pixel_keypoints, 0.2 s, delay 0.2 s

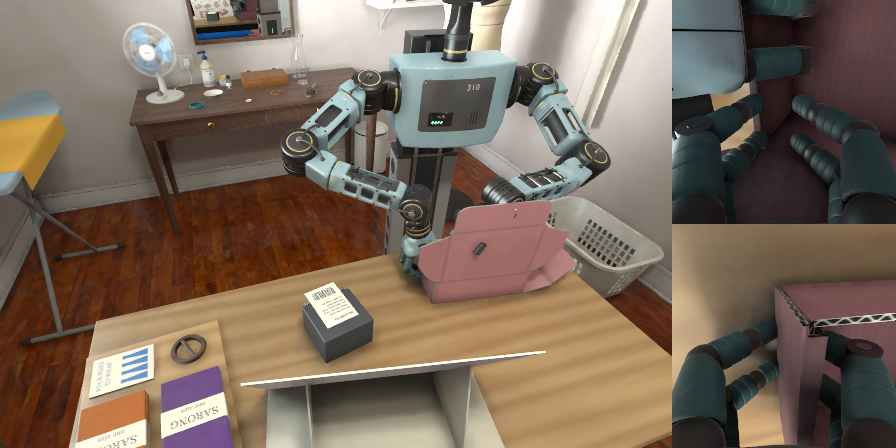R 225 124 1043, 19 78 60, 97 -23 -1, 5, tips 19 -11 127, 19 10 128, -19 10 128, -19 -10 127. L 264 111 954, -43 76 49, 89 28 35, 21, tips 18 14 131, 19 -23 133, -19 -23 133, -19 14 131. Base. Camera 1520, -2 -80 -60

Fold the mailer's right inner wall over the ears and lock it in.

R581520503580572504586570504t500503499i500490495m500489495r500509497 L634519509611576508603573515t501500500i500523495m500523494r500500500 B500500500
